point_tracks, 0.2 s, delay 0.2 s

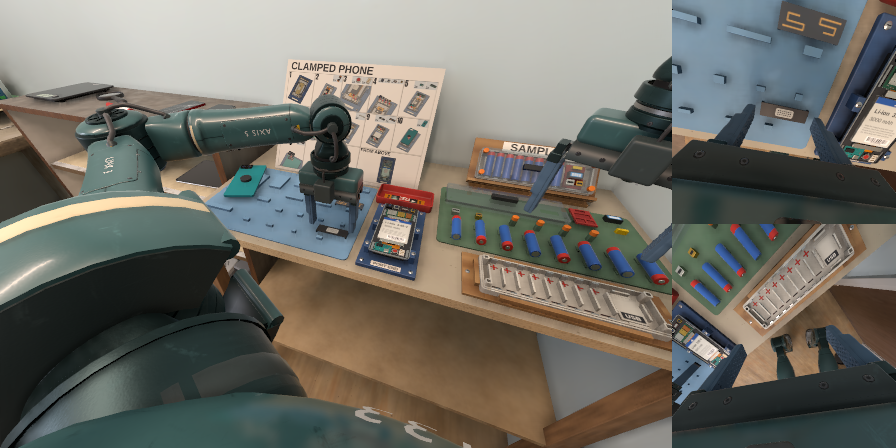R 309 -1 318, 0 77 64, 67 48 -57, 110. L -8 -5 543, 1 76 65, 94 21 -26, 77. Base. Head 48 40. Camera 380, 0 -77 -64
0: (667.5, 123.6, 0.241)
1: (528.9, 199.9, 0.355)
2: (660.0, 251.2, 0.282)
10: (329.9, 168.9, 0.465)
11: (353.2, 225.4, 0.530)
12: (310.0, 215.7, 0.555)
base: (0.000, 0.000, 0.000)
head: (0.839, 0.699)

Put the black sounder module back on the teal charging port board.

0: (667.4, 123.7, 0.241)
1: (528.9, 199.9, 0.356)
2: (659.9, 251.3, 0.282)
10: (329.9, 172.6, 0.469)
11: (353.0, 228.2, 0.534)
12: (310.1, 218.4, 0.560)
